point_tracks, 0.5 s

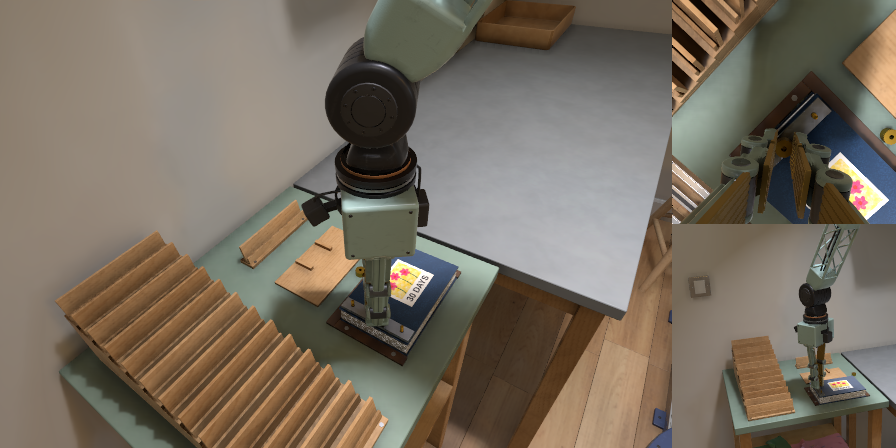R 61 124 626, 7 75 66, -2 -66 75, 16. Base. Camera 574, -7 -75 -66
0: (375.0, 249.1, 0.547)
1: (376.4, 315.4, 0.612)
2: (374.3, 296.3, 0.639)
base: (0.000, 0.000, 0.000)

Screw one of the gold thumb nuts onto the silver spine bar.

0: (375.0, 249.6, 0.547)
1: (383.2, 318.6, 0.608)
2: (367.8, 294.1, 0.644)
